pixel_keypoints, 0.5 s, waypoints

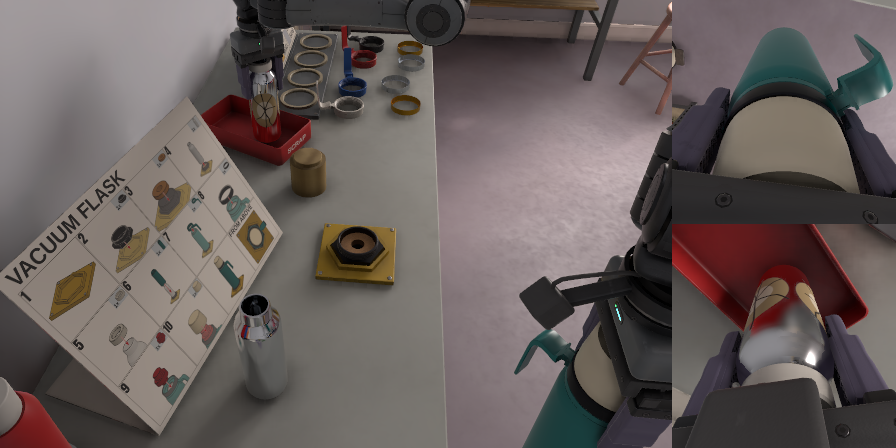R -156 -289 1183, 1 73 68, 85 -36 38, 62. L 231 144 478, 1 73 69, 11 -68 72, 79. Base. Camera 738, 0 -73 -68

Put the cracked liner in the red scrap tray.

R421224509410312510442297507 L822618498756683493781827505 B500500500
